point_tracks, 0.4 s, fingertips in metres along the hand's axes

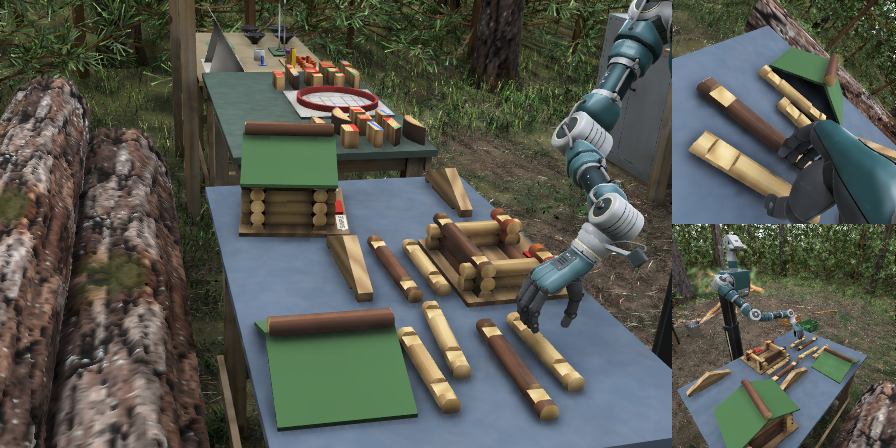R 390 181 1399, -5 91 42, -96 7 -26, 49, tips 15 15 124, 21 79 126, 4 79 125, -13 79 122, -28 81 110. Base. Camera 789, 4 -91 -41
0: (559.9, 263.6, 1.349)
1: (565.5, 320.0, 1.408)
2: (531.9, 323.8, 1.390)
3 thumb: (0.015, 0.015, 0.124)
4 index: (0.021, 0.079, 0.126)
5 middle: (0.004, 0.079, 0.125)
6 ring: (-0.013, 0.079, 0.122)
7 little: (-0.028, 0.081, 0.110)
base: (0.000, 0.000, 0.000)

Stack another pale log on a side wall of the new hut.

0: (558.4, 271.4, 1.353)
1: (564.2, 327.6, 1.411)
2: (530.7, 331.4, 1.394)
